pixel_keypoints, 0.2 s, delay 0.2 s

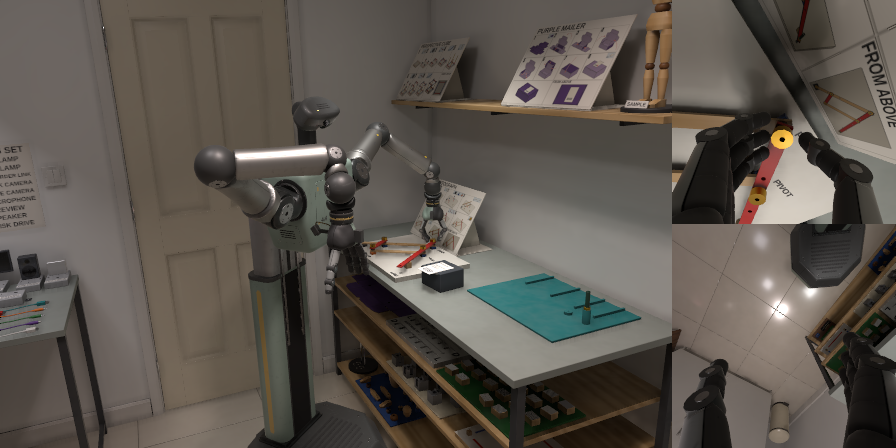R 22 136 1381, 5 96 27, 52 -25 82, 126, tips 0 -75 145, 23 74 147, 0 74 147, -23 74 147. L 432 61 2400, 6 96 26, 96 2 -29, 32, tips 0 26 145, 23 -24 147, 0 -24 147, -23 -24 146. Base. Camera 800, -5 -96 -27

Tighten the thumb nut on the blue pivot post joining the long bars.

R505511500493593500521564500 L595480501598517508592520493t500494500i500505500m500505500r500505500 B500500500
